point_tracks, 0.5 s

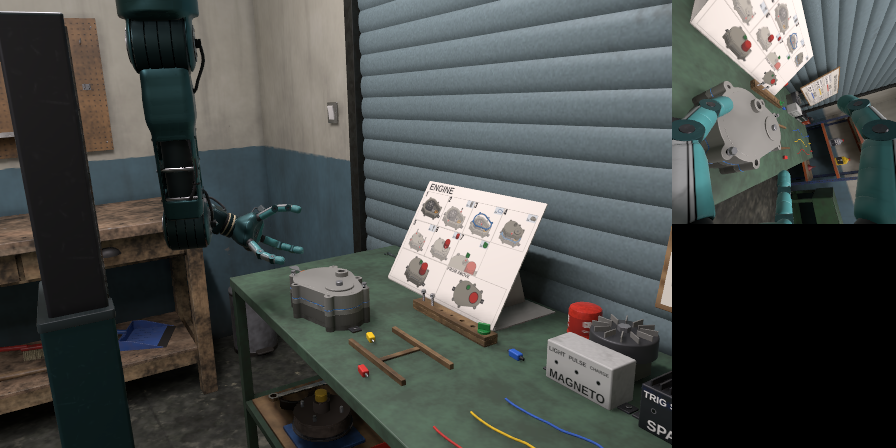R -110 40 1330, 95 19 -25, -17 -38 -91, 134, tips 0 -73 153, 66 38 153, -66 38 153. Base. Camera 520, -5 -97 -24
0: (246.4, 229.9, 1.360)
1: (297.6, 249.4, 1.400)
2: (282.4, 227.5, 1.259)
3: (0.000, -0.073, 0.153)
4: (0.066, 0.038, 0.153)
5: (-0.066, 0.038, 0.153)
base: (0.000, 0.000, 0.000)

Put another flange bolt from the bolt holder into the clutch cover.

0: (298.4, 210.4, 1.390)
1: (337.5, 243.7, 1.408)
2: (331.4, 227.1, 1.296)
3: (0.000, -0.062, 0.153)
4: (0.049, 0.028, 0.153)
5: (-0.047, 0.027, 0.153)
